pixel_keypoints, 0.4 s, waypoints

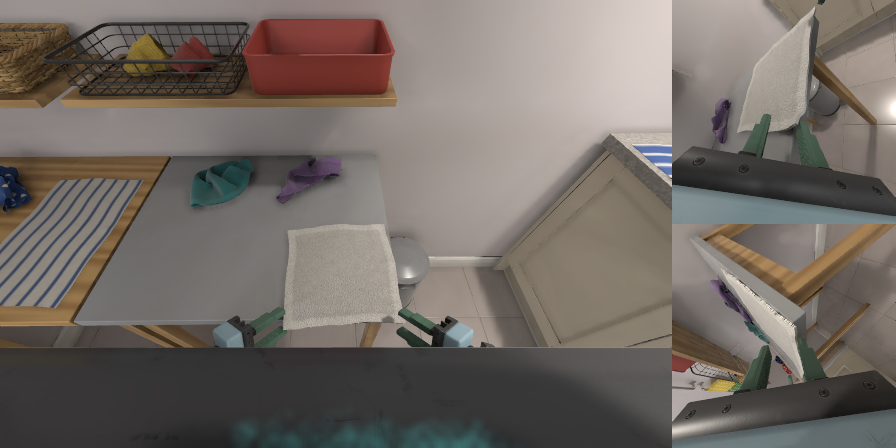R 141 204 532, -62 -26 74, 0 94 33, 37. L -117 203 533, 61 -27 75, 1 94 33, 37. Base. Head 0 52. Camera 580, 0 -62 -79

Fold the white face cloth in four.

R623707503568632501566668505 L389707505443667506441631502 B500500500 E500499
